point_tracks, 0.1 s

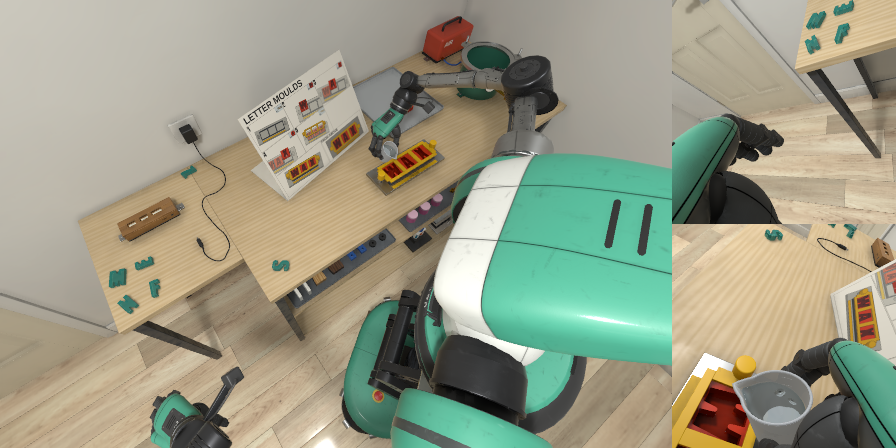R 168 -239 1077, 12 63 77, -87 44 -22, 38, tips 15 20 124, 24 73 125, 6 74 125, -10 43 56, -22 42 51. L -275 370 647, 1 49 87, 93 32 -19, 96, tips 15 12 123, 21 -106 124, 4 -106 125, -13 -107 122, -28 -104 102. Base. Camera 1713, -1 -48 -88
0: (385.4, 119.3, 0.986)
1: (392.9, 147.5, 1.084)
2: (378.3, 154.4, 1.071)
3: (0.015, 0.020, 0.124)
4: (0.024, 0.073, 0.125)
5: (0.006, 0.074, 0.125)
6: (-0.010, 0.043, 0.056)
7: (-0.022, 0.042, 0.051)
10: (169.4, 409.8, 0.542)
11: (222.0, 421.4, 0.636)
12: (172.5, 396.5, 0.658)
13: (0.015, 0.012, 0.123)
14: (0.021, -0.106, 0.124)
15: (0.004, -0.106, 0.125)
16: (-0.013, -0.107, 0.122)
17: (-0.028, -0.104, 0.102)
base: (0.000, 0.000, 0.000)

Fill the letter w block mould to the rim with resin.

0: (385.4, 119.2, 0.985)
1: (391.1, 148.3, 1.082)
2: (380.1, 153.5, 1.072)
3: (0.016, 0.030, 0.122)
4: (0.023, 0.068, 0.124)
5: (0.006, 0.070, 0.124)
6: (-0.011, 0.044, 0.056)
10: (169.4, 409.8, 0.542)
11: (222.0, 421.4, 0.636)
12: (172.6, 396.5, 0.658)
